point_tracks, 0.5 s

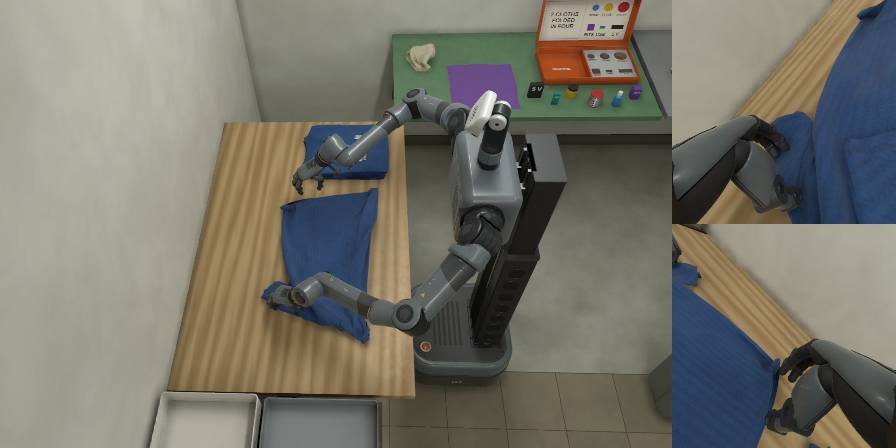R -99 -134 2128, 4 58 81, -99 15 -6, 52, tips 17 12 124, 27 81 124, 6 81 125, -16 81 121. L -166 279 1947, 4 58 81, 90 34 -29, 52, tips 17 -12 123, 27 -81 125, 6 -81 124, -16 -81 121. Base. Camera 1758, -5 -58 -81
0: (306.4, 166.7, 2.030)
1: (318.4, 186.2, 2.130)
2: (299.5, 189.0, 2.126)
3: (0.017, 0.012, 0.124)
4: (0.027, 0.081, 0.124)
5: (0.006, 0.081, 0.125)
6: (-0.016, 0.081, 0.121)
10: (283.2, 286.3, 1.849)
11: (296.5, 307.3, 1.936)
12: (278.3, 299.4, 1.957)
13: (0.017, -0.012, 0.123)
14: (0.027, -0.081, 0.125)
15: (0.006, -0.081, 0.124)
16: (-0.016, -0.081, 0.121)
base: (0.000, 0.000, 0.000)

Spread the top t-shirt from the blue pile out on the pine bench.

0: (306.3, 166.7, 2.030)
1: (318.4, 186.3, 2.130)
2: (299.5, 189.0, 2.126)
3: (0.017, 0.013, 0.124)
5: (0.006, 0.082, 0.125)
6: (-0.016, 0.081, 0.122)
10: (283.4, 287.1, 1.853)
11: (295.3, 307.4, 1.941)
12: (279.9, 300.7, 1.959)
13: (0.017, -0.018, 0.123)
14: (0.027, -0.076, 0.125)
15: (0.006, -0.076, 0.124)
16: (-0.016, -0.076, 0.121)
